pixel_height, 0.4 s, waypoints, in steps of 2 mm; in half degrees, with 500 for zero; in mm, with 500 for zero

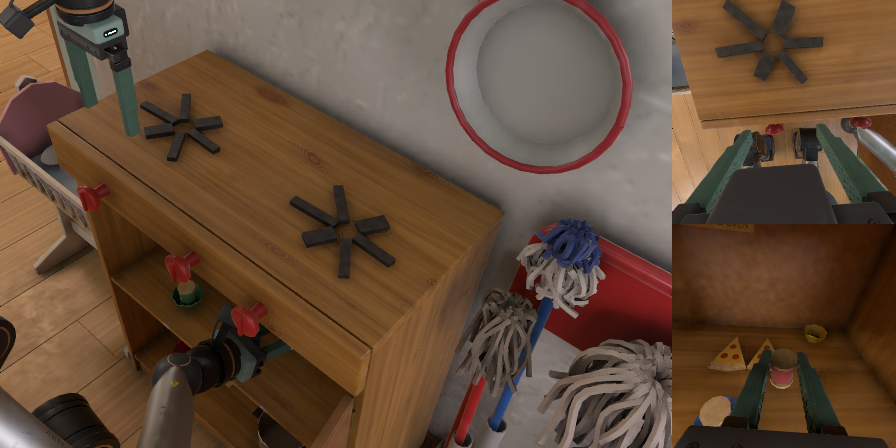R -21 852 601, 65 38 65, 71 -1 -70, 30. L -265 489 679, 0 100 0, 77 0 -64, 80. Camera 1283, 4 71 71, 100 -6 0

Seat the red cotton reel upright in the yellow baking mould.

R362316211499545501470 L109110397
